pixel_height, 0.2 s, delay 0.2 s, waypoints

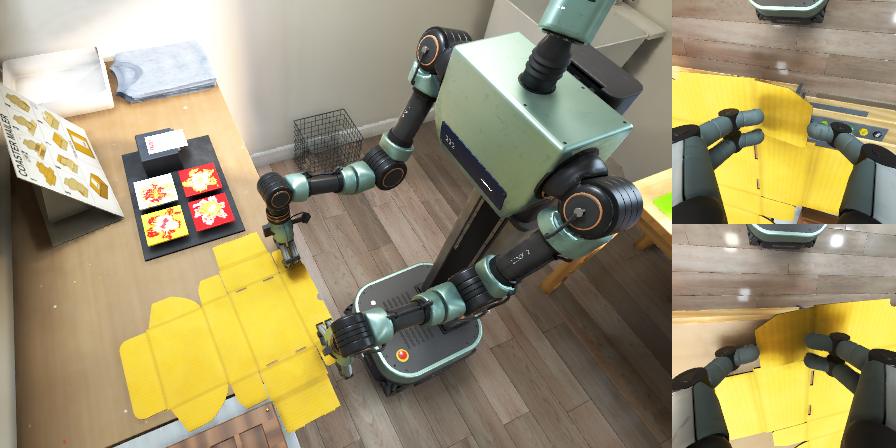R -68 1011 598, 9 98 -18, 45 -20 -87, 44, tips 0 -34 132, 12 28 131, -12 28 131. L 66 1010 332, -10 98 18, 45 21 -87, 42, tips 0 32 130, 12 -27 131, -12 -28 131. Base. Camera 1028, 6 82 58, 100 -7 0

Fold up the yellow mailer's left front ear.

R286254041488500494485t500509496i500500500m500500500 L330343041511500505485t500494499i500500500m500500500 B500499500
